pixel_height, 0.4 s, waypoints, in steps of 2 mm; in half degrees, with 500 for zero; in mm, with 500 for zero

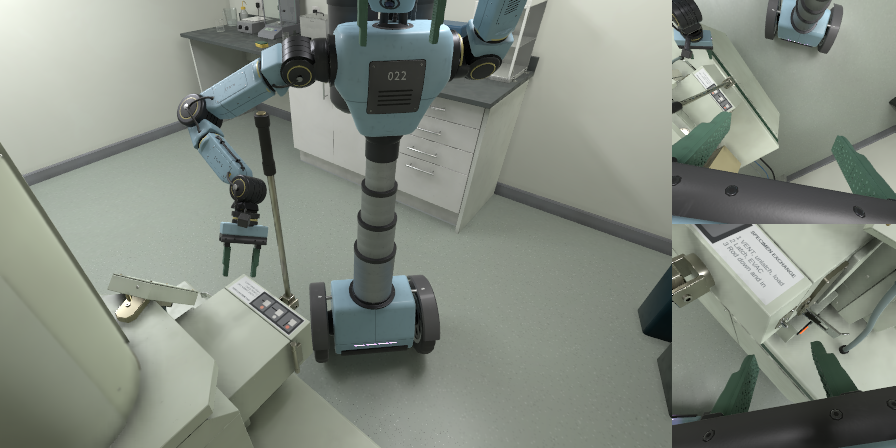R -253 656 632, -12 78 -62, -89 -36 -28, 58. L 103 131 666, 0 100 0, 100 0 9, 110. Camera 1555, -1 62 78, 100 1 0

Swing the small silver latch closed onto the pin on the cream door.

R211282447500501501503 L398036712
